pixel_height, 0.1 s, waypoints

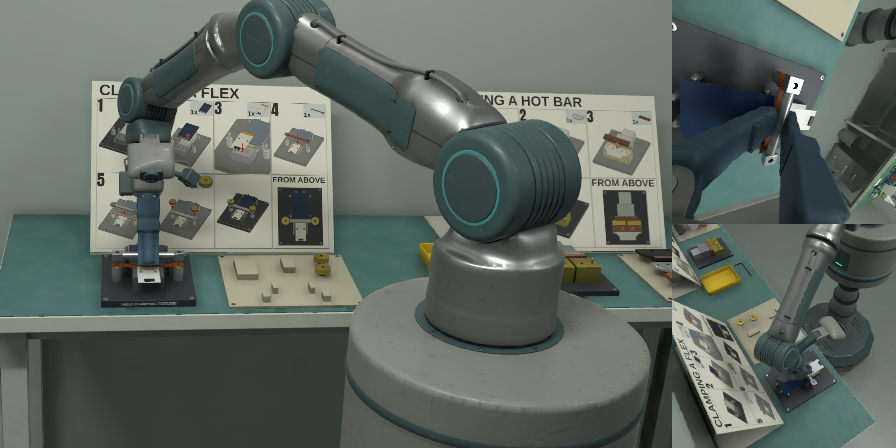R -248 675 1625, 8 91 -41, 17 -42 -89, 11. Camera 727, 2 34 94, 100 -7 0

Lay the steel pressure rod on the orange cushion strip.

R147259049501499499489
